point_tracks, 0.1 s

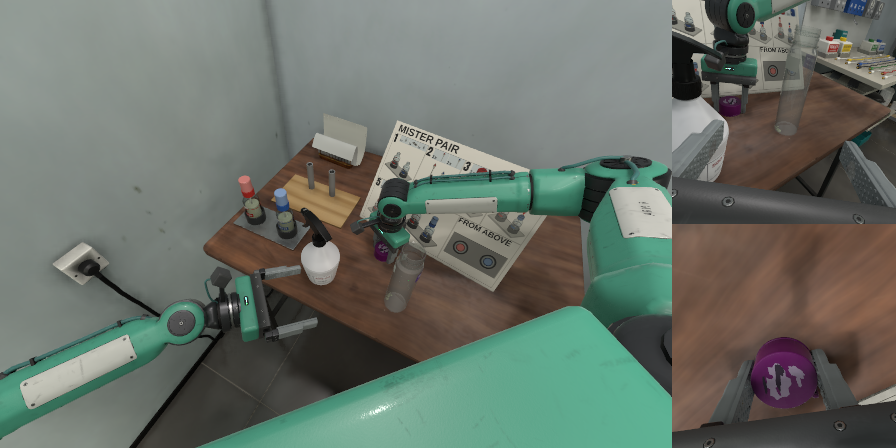R 134 78 794, 0 65 76, -51 -66 56, 52. L -67 142 561, 92 -12 37, 33 72 -61, 110. Base. Head -18 49. Camera 667, 0 -65 -76
0: (388.7, 222.9, 0.702)
1: (390.5, 259.8, 0.773)
2: (375.2, 241.7, 0.814)
10: (238.1, 307.9, 0.517)
11: (310.4, 324.7, 0.521)
12: (293.3, 267.6, 0.601)
base: (0.000, 0.000, 0.000)
head: (-0.319, 0.861)

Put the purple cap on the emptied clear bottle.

0: (388.7, 222.9, 0.702)
1: (386.1, 254.6, 0.785)
2: (379.3, 246.6, 0.802)
10: (238.1, 307.8, 0.517)
11: (310.4, 324.7, 0.521)
12: (293.3, 267.6, 0.601)
